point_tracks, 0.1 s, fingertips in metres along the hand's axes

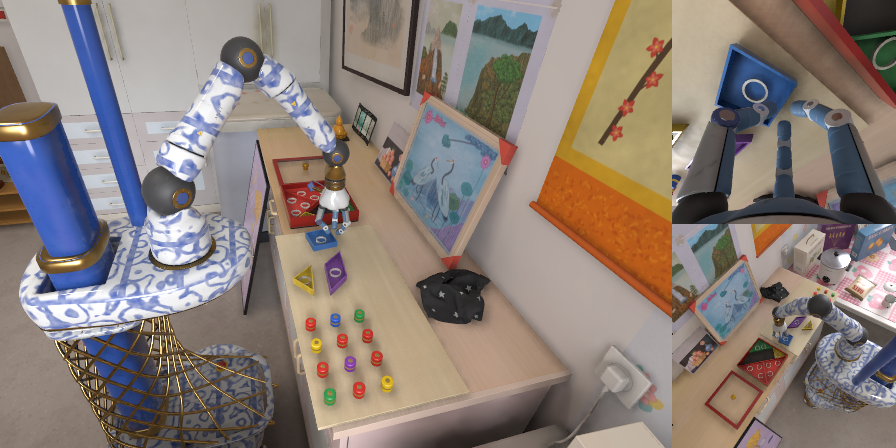R -8 14 1177, -3 82 57, 92 -20 33, 19, tips 0 -18 146, 15 9 147, -15 9 146. Base. Camera 723, 4 -82 -56
0: (333.6, 193.9, 1.109)
1: (326.7, 228.8, 1.171)
2: (338.4, 226.3, 1.184)
3 thumb: (0.000, -0.018, 0.146)
4 index: (0.015, 0.009, 0.147)
5 middle: (-0.015, 0.009, 0.146)
base: (0.000, 0.000, 0.000)

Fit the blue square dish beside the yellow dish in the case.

0: (333.1, 198.1, 1.117)
1: (326.2, 232.7, 1.178)
2: (337.8, 230.1, 1.192)
